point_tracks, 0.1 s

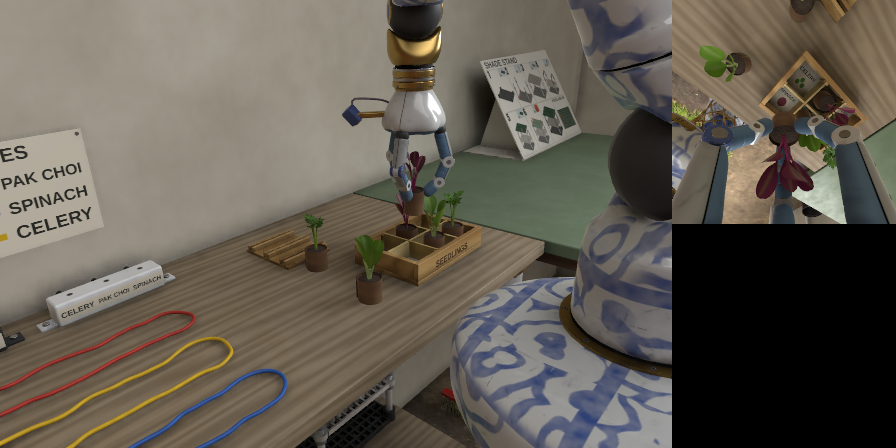R 118 -55 772, 5 93 38, 52 -35 78, 28, tips 0 -22 146, 19 11 146, -19 10 146. Base. Camera 1186, -5 -93 -37
0: (412.5, 107.9, 0.726)
1: (405.4, 191.5, 0.753)
2: (418.1, 182.4, 0.790)
3: (0.000, -0.022, 0.146)
4: (0.019, 0.011, 0.146)
5: (-0.019, 0.010, 0.146)
base: (0.000, 0.000, 0.000)

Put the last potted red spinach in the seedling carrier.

0: (413.0, 134.0, 0.741)
1: (407.4, 213.7, 0.773)
2: (415.9, 206.8, 0.799)
3: (0.000, -0.017, 0.144)
4: (0.014, 0.008, 0.144)
5: (-0.014, 0.007, 0.144)
